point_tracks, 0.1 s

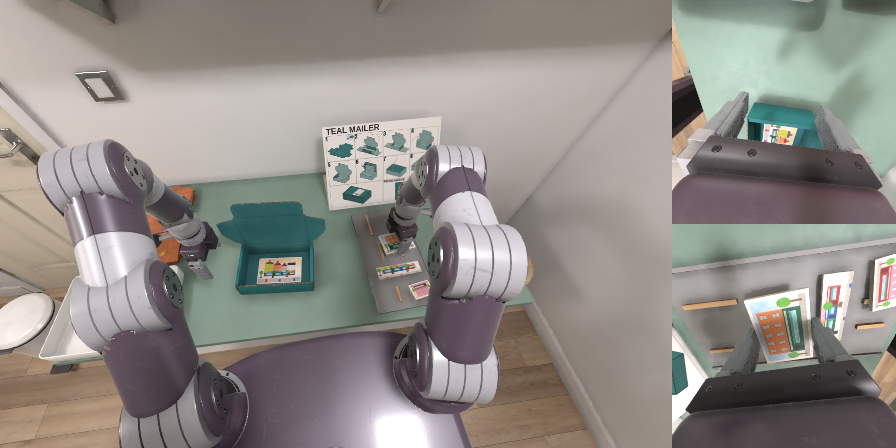R 197 54 906, 0 59 81, 26 78 -57, 71. L -360 102 808, 0 58 81, -4 -81 58, 94. Base. Head -10 54. Camera 841, 0 -58 -81
0: (403.4, 217.2, 0.809)
1: (390.8, 228.4, 0.932)
2: (401.5, 251.3, 0.881)
10: (192.8, 235.6, 0.710)
11: (214.2, 241.5, 0.841)
12: (205.5, 276.6, 0.774)
base: (0.000, 0.000, 0.000)
head: (-0.174, 0.950)

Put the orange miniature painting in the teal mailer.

0: (402.8, 217.2, 0.806)
1: (390.7, 229.6, 0.926)
2: (400.3, 250.1, 0.881)
10: (192.8, 235.6, 0.710)
11: (214.1, 241.6, 0.841)
12: (205.5, 276.6, 0.774)
